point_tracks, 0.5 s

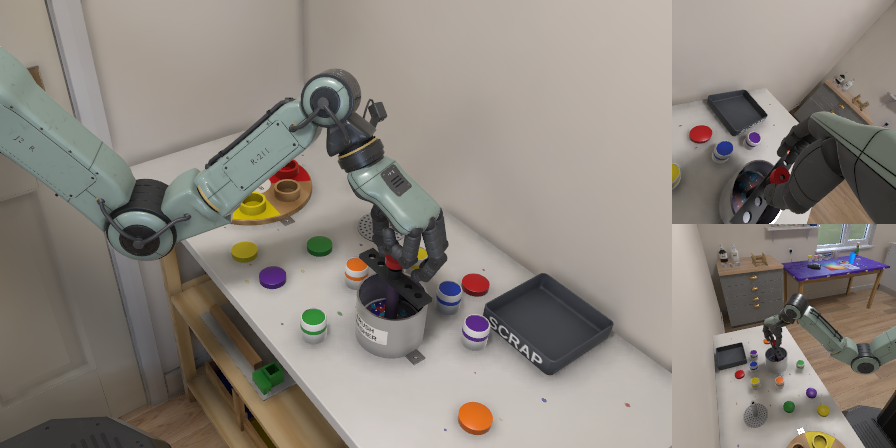R 100 50 968, -1 79 61, 79 38 -48, 47, tips 24 22 149, 30 88 150, 8 88 150, -14 48 80. Base. Camera 796, 2 -79 -61
0: (409.4, 190.4, 0.895)
1: (384.2, 248.0, 0.984)
2: (422.0, 266.3, 0.952)
3: (0.024, 0.022, 0.149)
4: (0.030, 0.088, 0.150)
5: (0.008, 0.088, 0.150)
6: (-0.014, 0.048, 0.080)
base: (0.000, 0.000, 0.000)

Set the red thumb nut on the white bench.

0: (400.7, 185.6, 0.896)
1: (379.3, 244.9, 0.983)
2: (410.2, 260.0, 0.957)
3: (0.020, 0.023, 0.149)
4: (0.030, 0.077, 0.150)
5: (0.008, 0.075, 0.150)
base: (0.000, 0.000, -0.001)
